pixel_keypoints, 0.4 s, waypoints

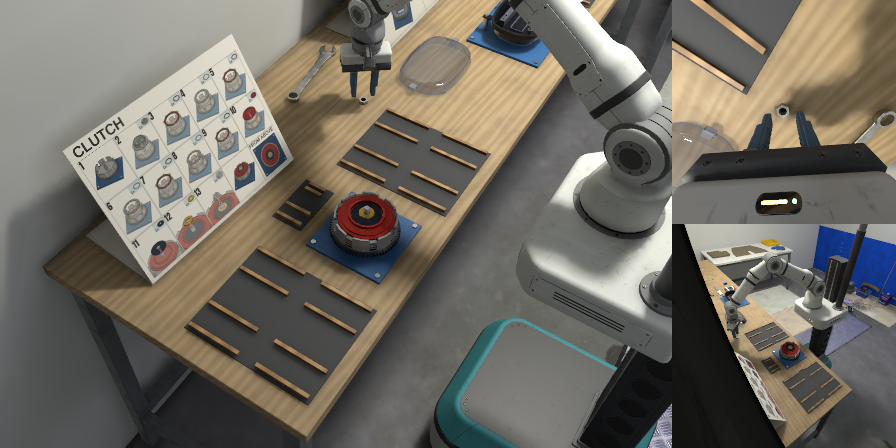R 64 -314 1663, -3 63 78, -99 8 -10, 34. Base. Camera 1118, 2 -63 -77

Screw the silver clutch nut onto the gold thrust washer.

R529251507537310507516313507 B500500500
